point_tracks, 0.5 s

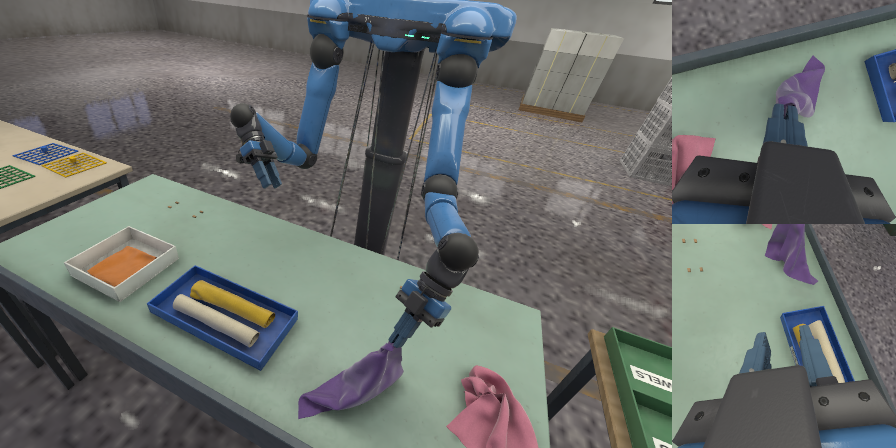R -188 -120 946, 40 91 -13, -50 10 -86, 36. L 131 244 688, -50 85 18, -62 -50 60, 3. Base. Camera 824, 8 -81 -58
0: (255.1, 145.7, 0.962)
1: (276.7, 181.9, 0.970)
2: (263.7, 181.7, 0.922)
10: (428.3, 292.4, 0.667)
11: (392.8, 334.4, 0.695)
12: (400.9, 342.2, 0.681)
base: (0.000, 0.000, 0.000)

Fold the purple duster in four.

0: (255.1, 145.8, 0.962)
1: (276.6, 182.0, 0.970)
2: (263.7, 181.8, 0.922)
10: (428.2, 292.5, 0.666)
11: (392.9, 334.7, 0.695)
12: (400.8, 342.3, 0.681)
